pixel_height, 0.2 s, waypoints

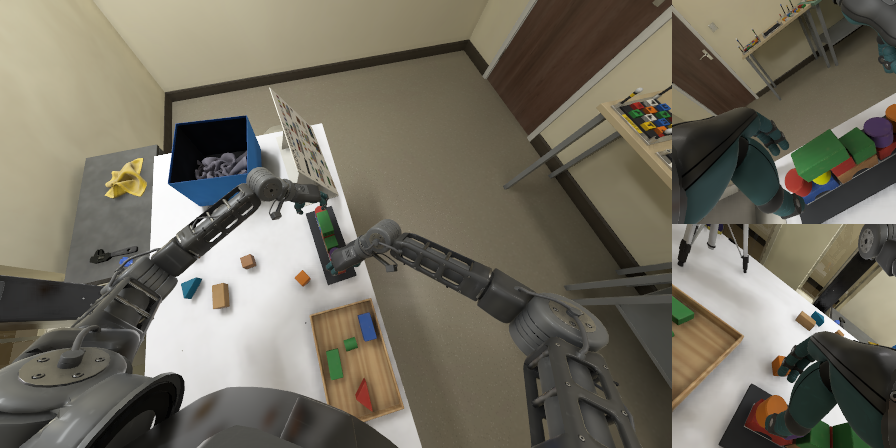R 29 742 136, 1 100 0, -96 1 -29, 51, tips 15 14 124, 24 80 125, 7 80 125, -10 40 66. L -84 709 334, 1 100 0, -95 1 -32, 62, tips 15 -8 124, 24 -85 126, 7 -85 125, -10 -40 66. Base. Head 17 69. Camera 903, 0 93 36, 100 0 0

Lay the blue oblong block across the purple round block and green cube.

R350283141499497500499t500500500i500500500m500500500r500500500 L311208195500500500501t500501500i500499500m500500500r500501500 B500500500 E503499
